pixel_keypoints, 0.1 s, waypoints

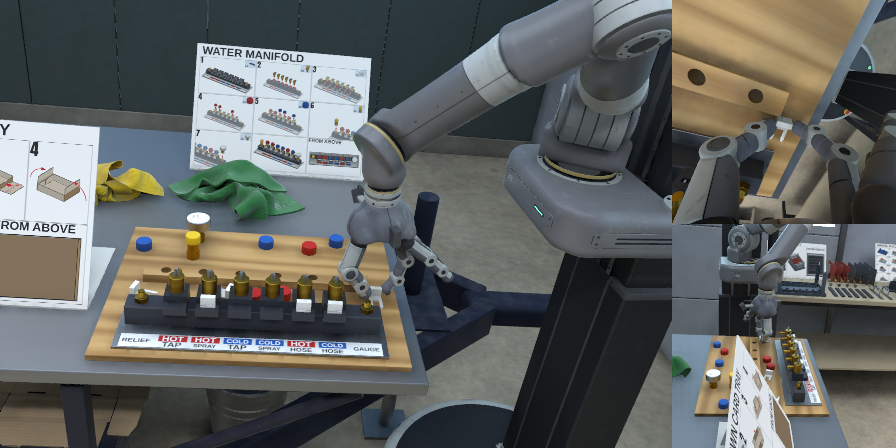R 72 109 1176, -2 85 52, 94 -17 31, 20, tips 0 -22 176, 30 125 157, 0 20 179, -30 125 157. Camera 707, 10 -86 -49

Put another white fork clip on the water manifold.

R543504500533592502545587498t500507497i500492507m500487495r500493506
